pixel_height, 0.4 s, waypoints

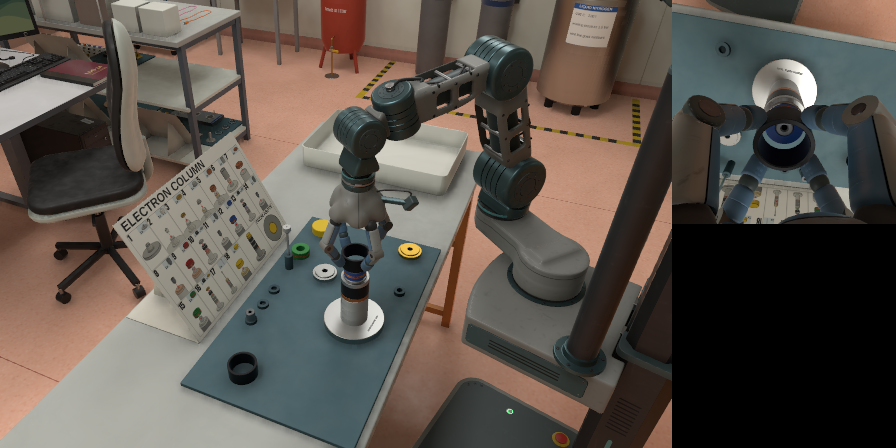R 41 687 833, 0 100 0, -86 0 -51, 52, tips 0 -36 156, 36 0 157, 0 36 157, -36 0 157. Camera 890, 0 59 80, 100 0 0

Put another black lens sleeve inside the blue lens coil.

R355263175500500500485t500510497i483500494m500482493r518500493
